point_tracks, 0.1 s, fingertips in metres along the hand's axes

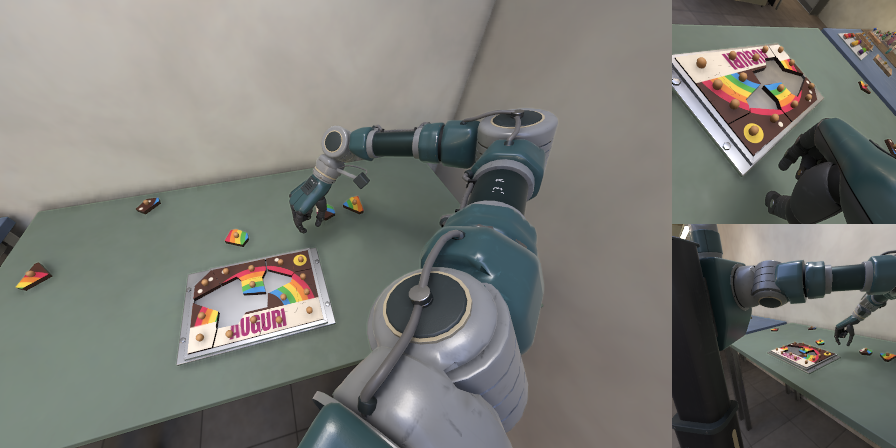R -66 5 675, -1 67 75, -83 42 -38, 14, tips 15 26 124, 15 67 125, 6 43 73, -10 41 65, -22 39 59. Base. Head -55 49. Camera 581, 0 -66 -75
0: (306.4, 190.1, 0.586)
1: (315.4, 222.2, 0.682)
2: (304.3, 227.6, 0.669)
3 thumb: (0.015, 0.026, 0.124)
4 index: (0.015, 0.067, 0.125)
5 middle: (0.006, 0.043, 0.073)
6 ring: (-0.010, 0.041, 0.065)
7 little: (-0.022, 0.039, 0.059)
base: (0.000, 0.000, 0.000)
head: (-0.960, 0.850)

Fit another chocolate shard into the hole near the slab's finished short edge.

0: (324.1, 177.8, 0.614)
1: (331.2, 211.1, 0.708)
2: (319.3, 213.8, 0.701)
5 middle: (0.006, 0.043, 0.074)
6 ring: (-0.010, 0.040, 0.066)
7 little: (-0.021, 0.039, 0.059)
